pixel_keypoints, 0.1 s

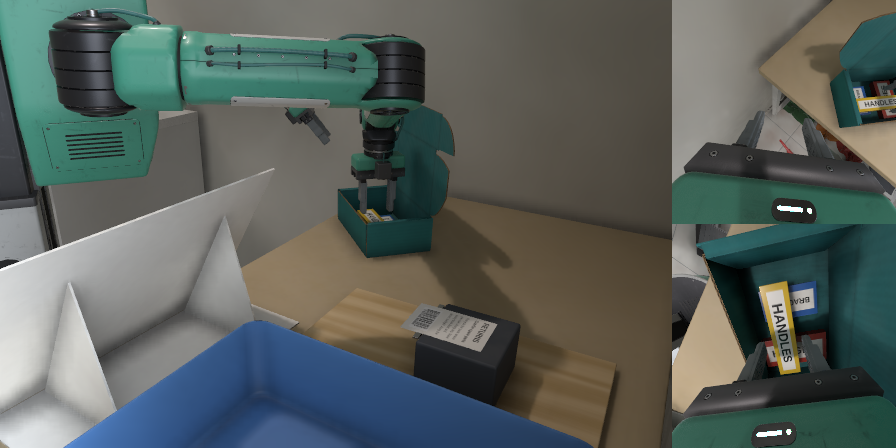R 92 -40 1255, 0 93 38, 97 -9 24, 52. L -29 -234 1483, 61 73 30, -1 39 -92, 56. Base. Camera 511, 0 -93 -38

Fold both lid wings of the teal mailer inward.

R545367470526449475560444474 L466318494495375490496365491 B500500500
